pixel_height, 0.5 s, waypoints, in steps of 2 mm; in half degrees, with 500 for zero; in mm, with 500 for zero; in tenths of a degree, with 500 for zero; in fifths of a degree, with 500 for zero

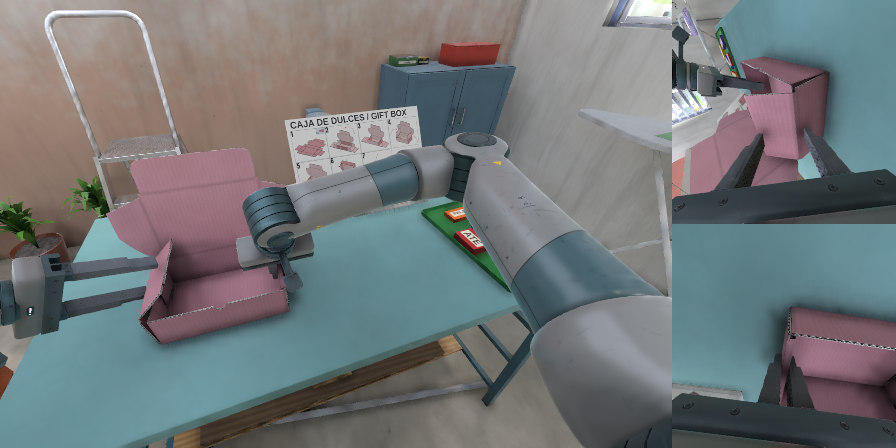R -126 473 447, -13 89 43, -95 0 -30, 9. L -362 411 370, 61 44 66, -47 87 -15, 69. Base. Head -21 37. Camera 1315, 0 61 80, 100 0 0

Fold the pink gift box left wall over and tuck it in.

R279273417499500500496 L156279446481500557490 B500500500
